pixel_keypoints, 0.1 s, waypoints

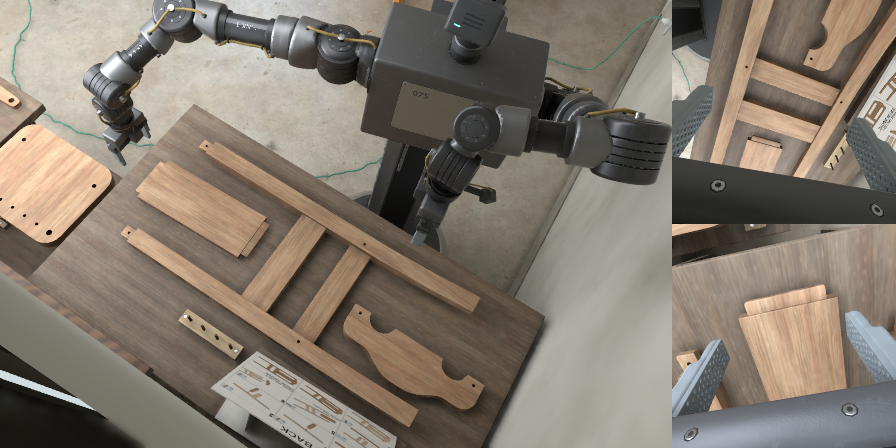R -563 -213 1573, -7 41 91, 51 -77 39, 96. L 188 -15 1155, -7 41 91, -41 82 -41, 110. Base. Camera 1551, 7 -41 -91

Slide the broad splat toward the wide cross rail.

R290364532288420530314377529 L604447501578527501601450501 B500500500
